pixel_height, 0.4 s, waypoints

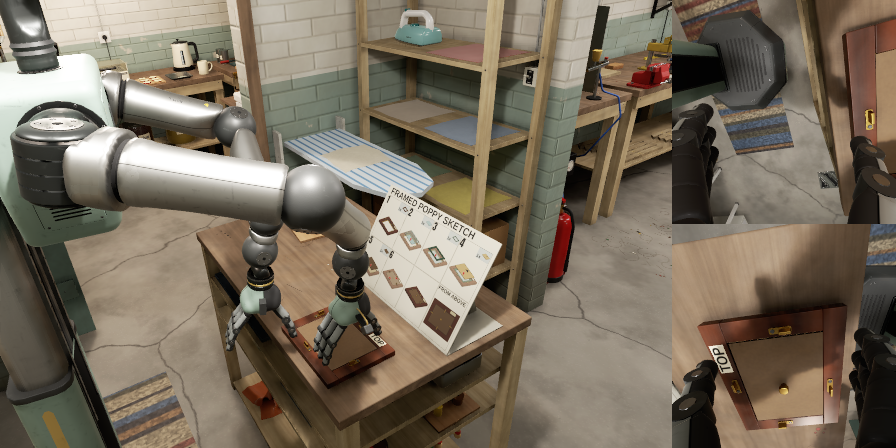R -11 797 879, -5 100 9, -88 0 -47, 126, tips 0 -75 145, 23 74 147, 0 74 147, -23 74 147. L -219 787 901, -11 99 -2, 97 11 22, 126, tips 0 75 145, 23 -74 147, 0 -74 147, -23 -74 147. Base. Camera 878, -3 48 87, 100 5 0

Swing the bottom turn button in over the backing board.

R349340081500500500500 L260334090t500500500i500500500m500500500r500500500 B503485535
